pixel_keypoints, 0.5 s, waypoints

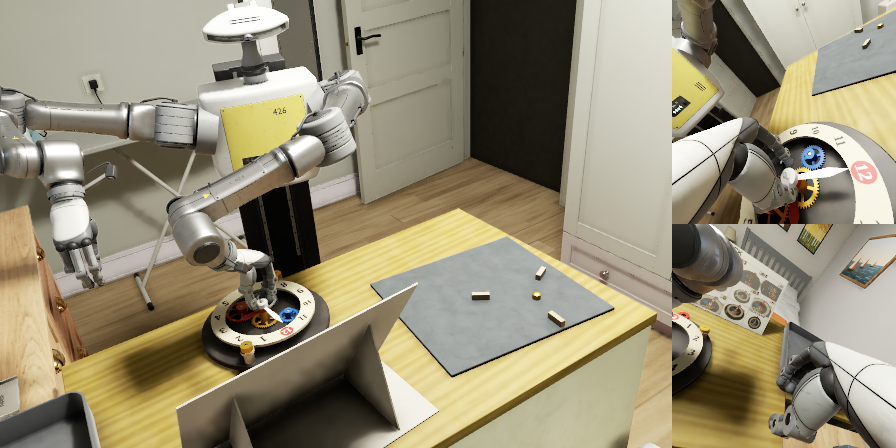R -472 96 1097, 12 87 48, 25 44 -86, 38, tips 14 23 134, 26 78 135, 7 78 136, -11 43 71. L -159 161 1192, 11 87 47, -50 46 -73, 20, tips 15 -31 134, 26 -67 135, 6 -66 135, -11 -46 60. Base. Camera 762, -11 -87 -48

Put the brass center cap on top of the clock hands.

R240492500262559502259584498t500500500i500500500m500501500r500500499 L413529493416612489430591497t499505500i500493500m500492500r500501506 B500500500
